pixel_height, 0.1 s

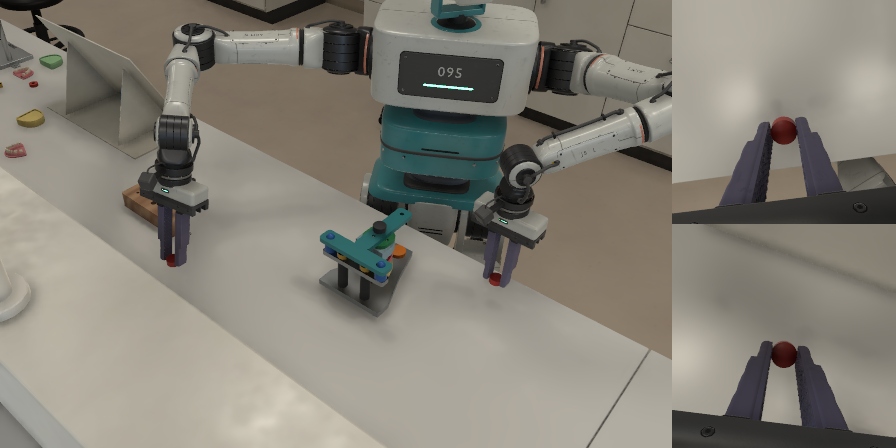R -313 879 995, -11 98 -18, -86 0 50, 25. L 325 902 969, 0 100 0, -76 0 65, 26. Base. Camera 966, 1 62 78, 100 -1 0

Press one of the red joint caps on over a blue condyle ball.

R197248102501482499475 L496274063500500500474 B500500500
